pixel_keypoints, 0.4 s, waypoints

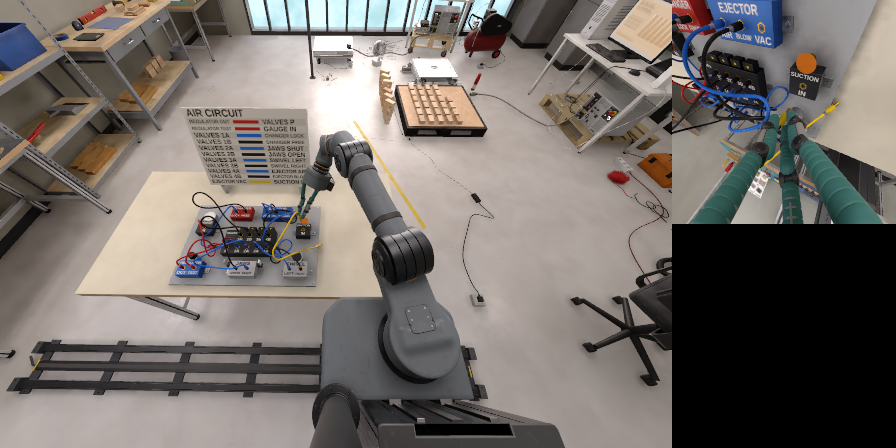R -140 -42 934, -40 81 43, 54 -17 83, 15. Base. Head 0 57. Camera 911, 0 -54 -84

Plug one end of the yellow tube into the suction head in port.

R477457543466492548468492534 B500500500
